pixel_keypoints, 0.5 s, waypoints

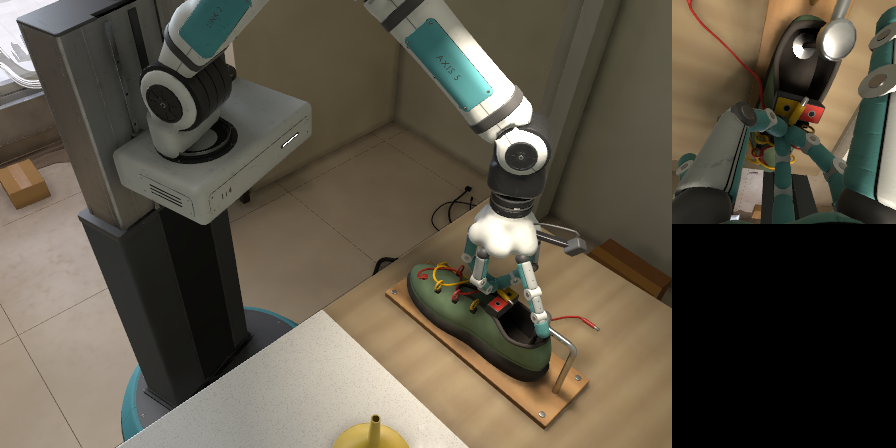R 248 96 920, 1 81 59, -100 4 -5, 0, tips 0 -8 136, 111 -36 131, 5 5 137, -6 5 138, -111 -36 131. Base. Camera 825, 0 -73 -69

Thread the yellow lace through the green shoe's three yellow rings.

R666485502t500507495i491503507m495496496r505496497l502501502 B500500500
